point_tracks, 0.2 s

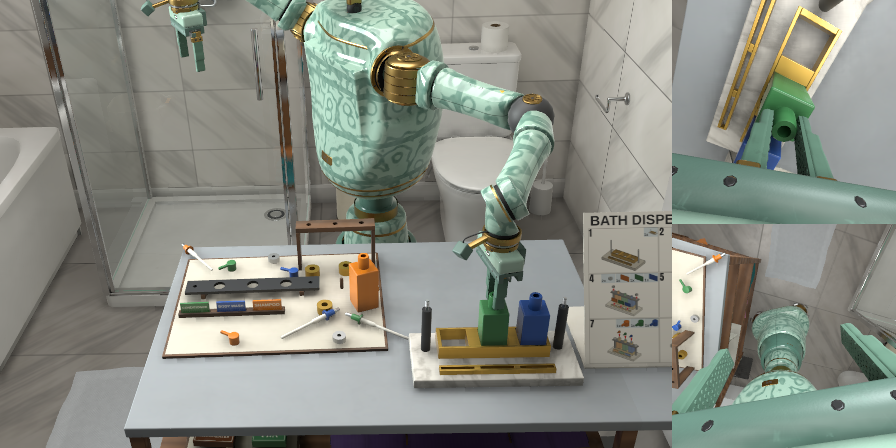R -348 -400 1830, 4 85 53, -47 -45 76, 110. L 303 141 1439, 3 86 51, -21 -50 84, 23. Base. Camera 1032, -3 -85 -53
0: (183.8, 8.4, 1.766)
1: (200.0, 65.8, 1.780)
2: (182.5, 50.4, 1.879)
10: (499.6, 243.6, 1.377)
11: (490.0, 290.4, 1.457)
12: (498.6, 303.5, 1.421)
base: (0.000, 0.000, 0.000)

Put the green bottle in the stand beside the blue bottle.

0: (184.1, 8.2, 1.766)
1: (200.2, 65.6, 1.781)
2: (182.7, 50.2, 1.879)
10: (500.8, 243.6, 1.380)
11: (492.3, 290.9, 1.457)
12: (499.0, 301.2, 1.430)
